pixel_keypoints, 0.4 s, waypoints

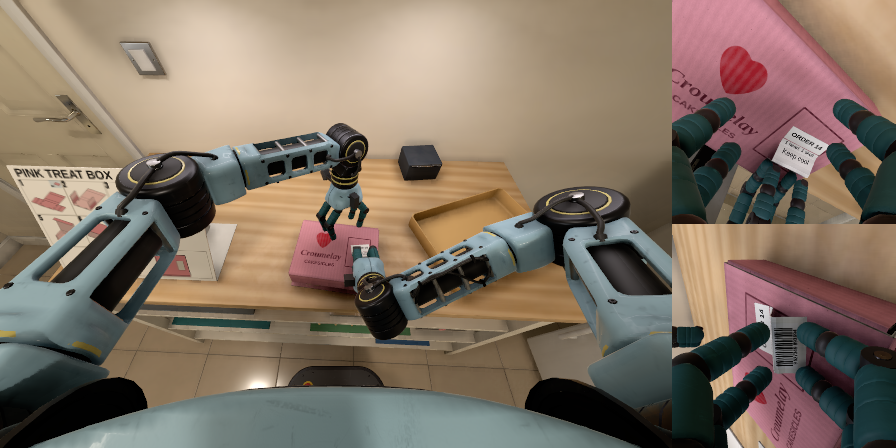R 68 96 591, -2 -18 98, 2 98 18, 17, tips 19 -17 131, 19 17 131, -19 16 131, -19 -17 131. L 17 2 615, -1 72 70, 83 -38 40, 66, tips 18 41 131, 19 -41 131, -19 -41 131, -19 41 131. Base. Head 0 54. Camera 617, 0 -58 -81

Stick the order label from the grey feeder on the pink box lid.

R533585504526542502526567504t500500500i500502501m500503502r500500500 L507444501519490503491510498t500500500i500499500m500499500r500501500 B500500500
